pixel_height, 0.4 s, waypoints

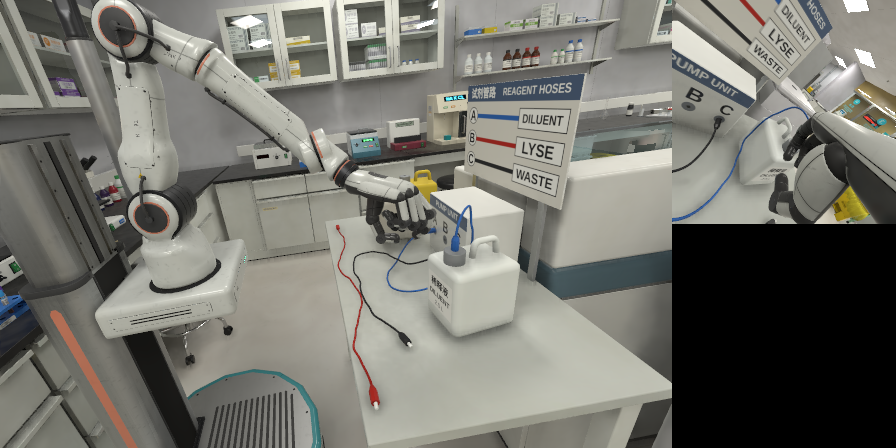R 127 314 612, 21 95 -22, 91 -27 -31, 13, tips 24 43 154, 25 91 157, 9 62 105, -14 57 94, -30 55 85. Base. Camera 495, -4 38 92, 99 11 0

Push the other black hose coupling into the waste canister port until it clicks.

R396273143476456517499t500500500i499500500m500500500r500500500l500500500 B500500500
